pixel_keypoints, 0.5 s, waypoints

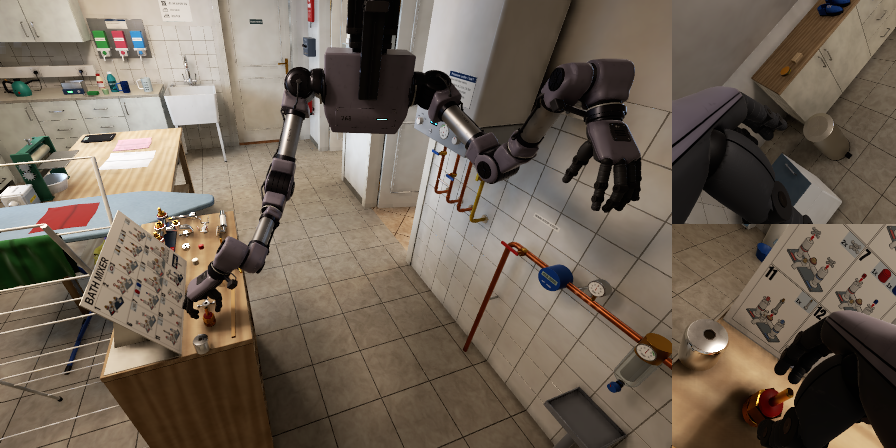R -394 265 967, -3 82 57, -94 17 -28, 45, tips 15 17 124, 23 77 125, 5 77 125, -11 40 66, -27 38 60. L 515 -69 659, -3 82 56, 2 -56 83, 96, tips 15 12 123, 26 -105 124, 5 -106 125, -16 -106 122, -40 -102 103. Base. Camera 831, 3 -82 -57

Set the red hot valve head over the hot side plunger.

R364596517385632517359641515t500500500i500500500m500500500r500501500l500500499 L775364500 B500500500
